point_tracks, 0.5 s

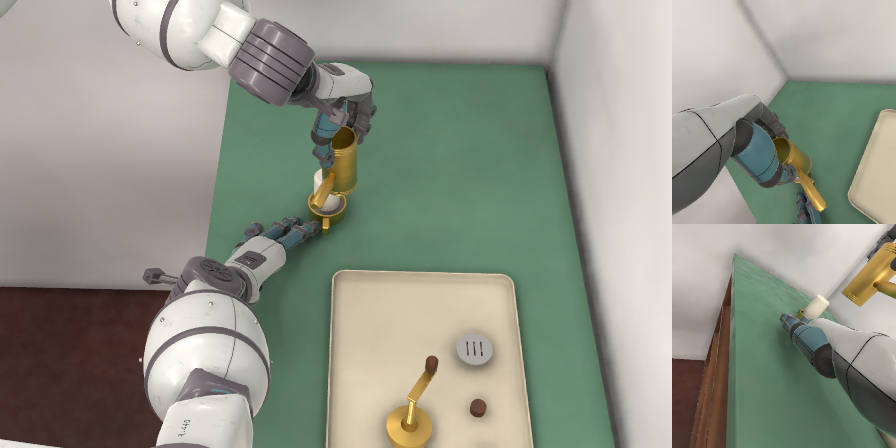R -113 108 1430, 9 49 86, 52 -76 38, 35, tips 73 128 92, 37 178 119, 6 189 125. L 8 -118 1302, 1 63 77, -58 63 -51, 44, tips 20 -23 153, 30 -87 155, 5 -87 154. Base. Camera 1937, 1 -63 -77
0: (250.9, 256.0, 1.326)
1: (254.2, 304.7, 1.419)
2: (273.5, 277.2, 1.441)
3: (0.073, 0.128, 0.092)
4: (0.037, 0.178, 0.119)
5: (0.006, 0.189, 0.125)
10: (340.6, 79.5, 1.209)
11: (328.1, 155.1, 1.285)
12: (353.2, 129.4, 1.318)
13: (0.020, -0.023, 0.153)
14: (0.030, -0.087, 0.155)
15: (0.005, -0.087, 0.154)
base: (0.000, 0.000, 0.000)

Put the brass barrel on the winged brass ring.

0: (251.8, 257.5, 1.329)
1: (256.1, 303.5, 1.424)
2: (270.5, 283.6, 1.440)
5: (0.004, 0.181, 0.134)
10: (330.5, 65.1, 1.242)
11: (326.4, 138.3, 1.321)
12: (334.9, 116.1, 1.350)
13: (0.022, -0.053, 0.146)
14: (0.029, -0.067, 0.150)
15: (0.006, -0.077, 0.151)
